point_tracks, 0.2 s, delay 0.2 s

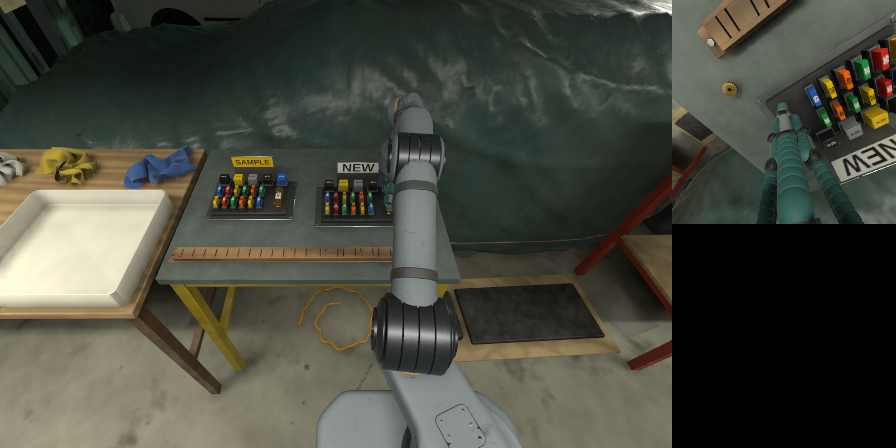R 165 -62 965, 0 67 74, -98 14 -13, 18. Base. Head 0 49. Camera 754, 0 -66 -75
0: (394.9, 171.2, 0.876)
1: (395.4, 201.6, 0.967)
2: (383.4, 203.3, 0.962)
base: (0.000, 0.000, 0.000)
head: (0.001, 0.851)

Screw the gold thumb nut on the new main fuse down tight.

0: (394.9, 171.6, 0.875)
1: (395.6, 199.3, 0.975)
2: (383.0, 206.3, 0.955)
